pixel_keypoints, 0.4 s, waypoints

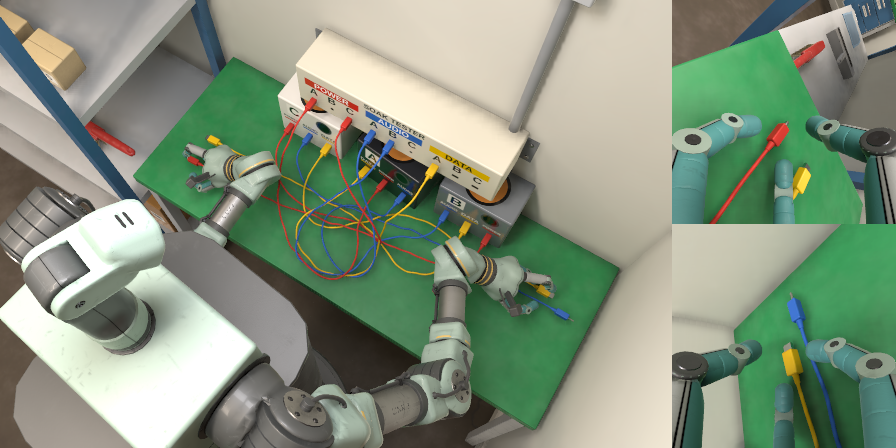R 424 140 1364, 83 29 47, -54 25 80, 44, tips 0 -30 146, 26 15 146, -26 15 146. L -322 -142 1505, -69 -15 71, -53 -57 -63, 45, tips 0 30 146, 27 -15 147, -26 -15 146. Base. Camera 1372, -3 -38 -93

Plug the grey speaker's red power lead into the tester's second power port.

R659576500711594502689601498t500499500i501500500m499500500 L389413503352395504369418501t500498500i498501500m502502500
